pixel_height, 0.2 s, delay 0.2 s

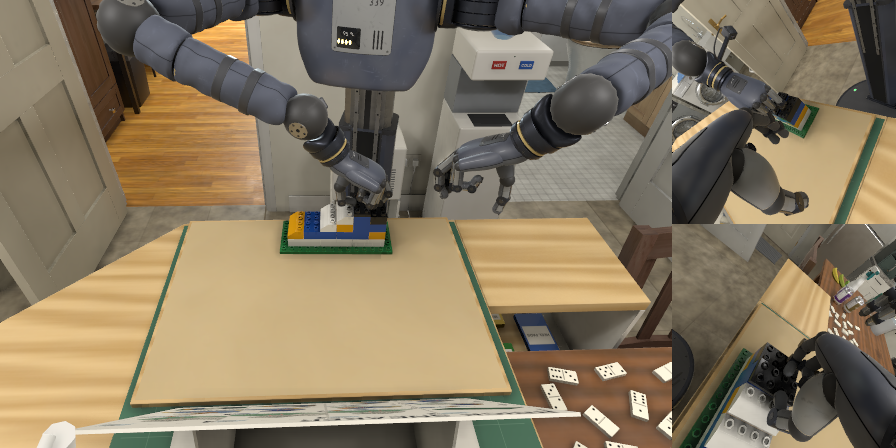R 59 519 659, -1 100 -1, 100 1 0, 12, tips 18 28 107, 18 64 107, 6 45 62, -10 43 56, -22 42 51. L 230 426 575, 0 100 -1, 84 0 -54, 72, tips 15 -3 124, 24 -90 125, 6 -90 125, -10 -40 66, -21 -39 59. Base. Camera 618, 1 65 76, 100 -2 0

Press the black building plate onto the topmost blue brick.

R361215081501500501488t500510496i502489496m500500500r500500500l500500500 L472198190500500500499t500500500i500499500m500500500r500500500l500500499 B500500500
